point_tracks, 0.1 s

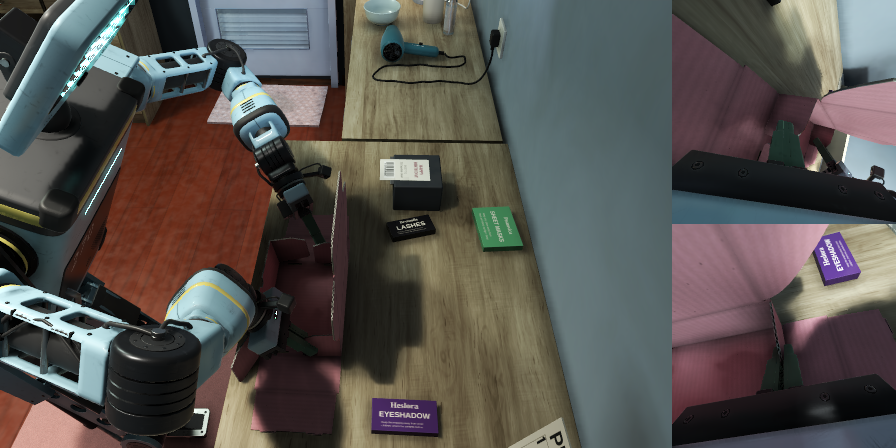R -48 224 1035, 68 54 49, -5 70 -71, 2. L -34 38 1198, 47 88 -10, 4 -13 -99, 0. Base. Camera 914, -3 -71 -70
0: (259.6, 315.4, 0.976)
1: (309.3, 340.5, 1.043)
2: (308.4, 351.1, 1.027)
10: (292.8, 191.3, 1.209)
11: (319.2, 240.3, 1.188)
12: (319.1, 241.3, 1.208)
base: (0.000, 0.000, 0.000)

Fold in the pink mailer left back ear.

0: (261.6, 319.1, 0.982)
1: (309.9, 344.7, 1.049)
2: (309.1, 354.1, 1.035)
10: (291.5, 202.5, 1.173)
11: (321.0, 252.6, 1.164)
12: (320.8, 252.2, 1.185)
